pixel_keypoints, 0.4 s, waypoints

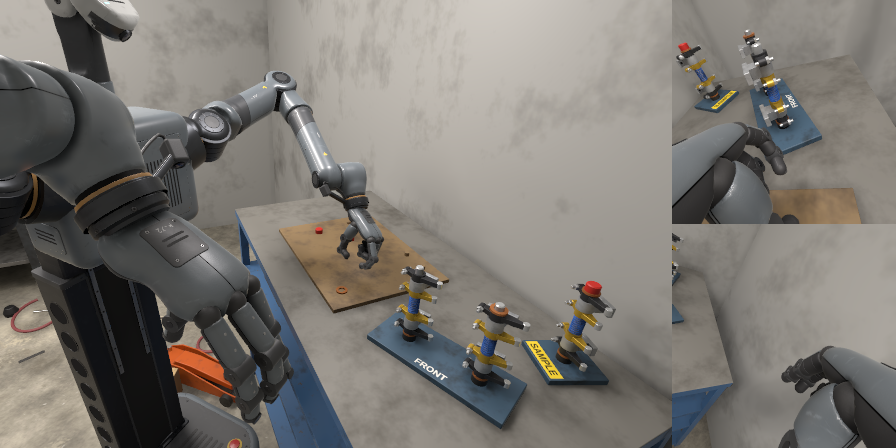R -104 116 335, -3 90 44, 90 22 -38, 96, tips 17 -13 122, 29 106 123, 6 107 125, -18 107 121. L 46 98 913, -30 93 23, -74 -37 56, 24, tips 18 -18 107, 26 -74 109, 6 -44 75, -13 -40 66. Base. Camera 586, 3 -90 -44

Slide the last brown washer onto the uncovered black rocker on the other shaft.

R368515500 L525506536503563539517576535t500500500i500500500m500500500r500500500 B500500500
